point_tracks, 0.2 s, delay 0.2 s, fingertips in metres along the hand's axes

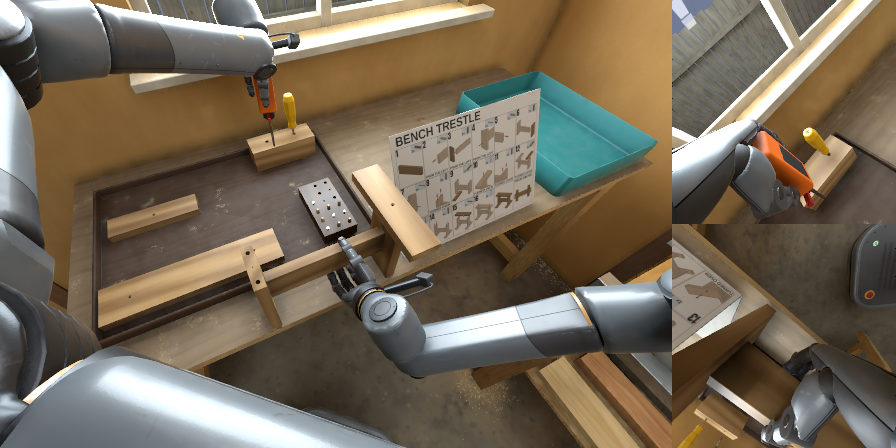R 16 66 642, -43 -72 54, 1 60 80, 63, tips 17 5 124, 27 84 125, 6 84 124, -16 85 121. L -170 -310 734, -1 61 80, 22 78 -59, 35, tips 16 -19 123, 26 -71 125, 6 -71 125, -14 -62 121. Base. Camera 1499, 0 -60 -80
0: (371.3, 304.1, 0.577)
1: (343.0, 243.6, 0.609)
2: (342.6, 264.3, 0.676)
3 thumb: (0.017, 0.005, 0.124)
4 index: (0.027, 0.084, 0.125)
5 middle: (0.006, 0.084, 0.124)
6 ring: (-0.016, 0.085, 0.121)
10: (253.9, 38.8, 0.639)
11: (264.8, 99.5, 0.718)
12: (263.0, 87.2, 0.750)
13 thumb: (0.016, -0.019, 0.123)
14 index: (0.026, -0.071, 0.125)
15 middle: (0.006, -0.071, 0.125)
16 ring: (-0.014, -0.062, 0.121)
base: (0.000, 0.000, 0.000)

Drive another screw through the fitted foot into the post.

0: (371.5, 305.6, 0.580)
1: (343.4, 247.3, 0.618)
2: (343.0, 264.3, 0.673)
3 thumb: (0.021, 0.056, 0.111)
4 index: (0.028, 0.061, 0.122)
5 middle: (0.003, 0.071, 0.121)
6 ring: (-0.020, 0.079, 0.120)
10: (280.5, 68.2, 0.594)
11: (286.2, 127.3, 0.678)
12: (289.0, 116.5, 0.702)
13 thumb: (0.021, -0.059, 0.108)
14 index: (0.023, -0.040, 0.112)
15 middle: (0.006, -0.052, 0.118)
